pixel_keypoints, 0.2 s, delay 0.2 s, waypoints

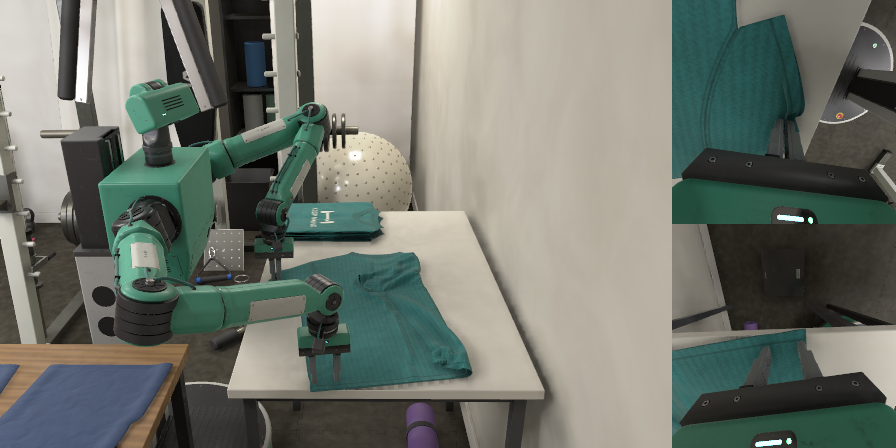R -24 339 1340, 3 92 39, -99 7 -9, 39. L -178 158 1793, 2 91 40, -100 3 -3, 4. Base. Camera 1657, -2 -92 -39

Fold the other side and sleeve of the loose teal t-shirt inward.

R486656500504722500473726499 L437524501437579501442578501 B500500500
